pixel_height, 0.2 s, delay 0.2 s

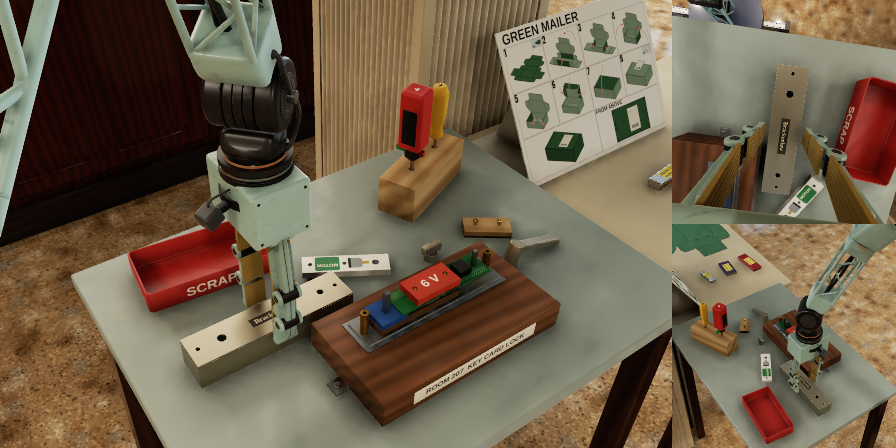R -95 718 702, 0 100 0, -56 0 83, 73. Base. Camera 778, 0 63 78, 100 0 0

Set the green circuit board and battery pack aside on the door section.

R283261141500500500500 B500500500
